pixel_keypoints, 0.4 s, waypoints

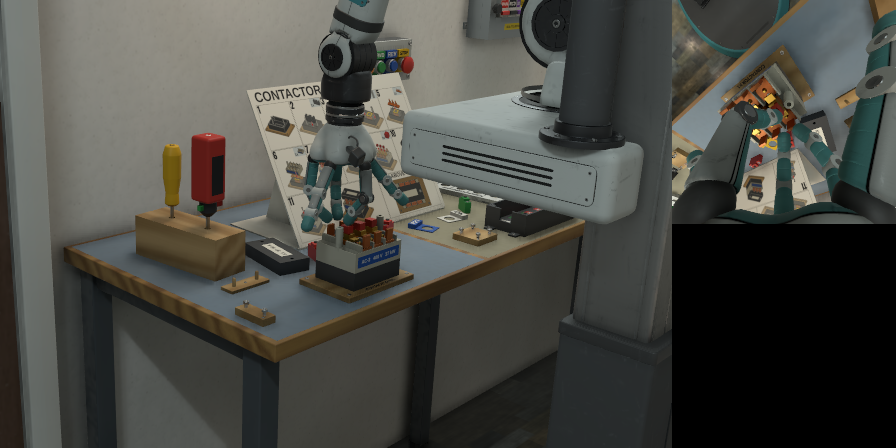R 7 -14 1469, -4 95 30, -73 -23 64, 21, tips 0 -17 145, 113 -36 129, 11 16 147, -12 16 147, -112 -36 130. Base. Camera 548, 4 -95 -30

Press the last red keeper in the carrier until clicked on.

R508394502515508502494499504t500494503i500500500m500500500r500500500l498499498 B500500500
